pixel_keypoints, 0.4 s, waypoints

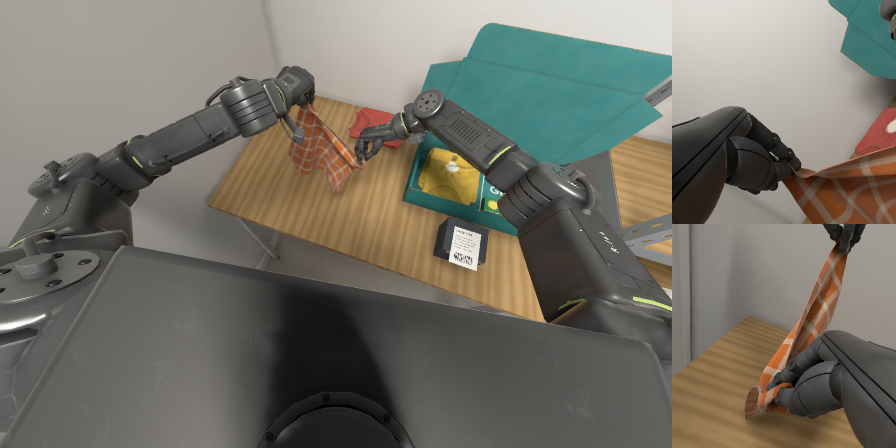R 73 -177 624, -30 65 69, -90 -43 1, 0, tips 11 39 103, 19 41 105, 5 43 107, -10 38 102, -23 40 92. L -66 -288 521, 8 -15 99, -50 85 17, 0, tips 10 -42 102, 19 -42 105, 1 -44 108, -11 -38 102, -23 -40 92. Base. Camera 1490, 0 -40 -91

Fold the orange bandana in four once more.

R539343514522409497516404500t505521490i496485492m499490495r500500500l500500500 L471260400476304421481291419t505482491i497513494m503511494r500500500l500500500 B500500500
